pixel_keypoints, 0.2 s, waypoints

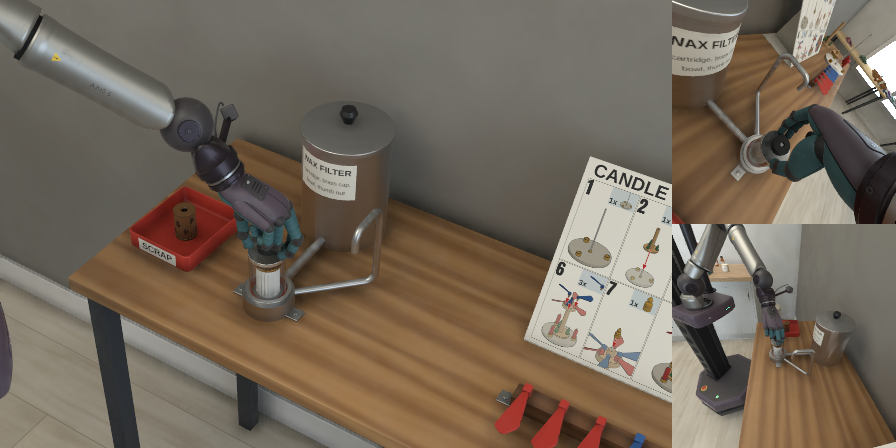R -106 32 1521, -5 76 64, 97 20 -16, 41, tips 15 19 124, 23 75 125, 7 75 125, -10 40 66, -22 39 59. Base. Camera 1133, 3 -76 -64

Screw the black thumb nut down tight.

R429434500409528495452526505t500499500i501500500m500501500r500500499l501500501 B500500500
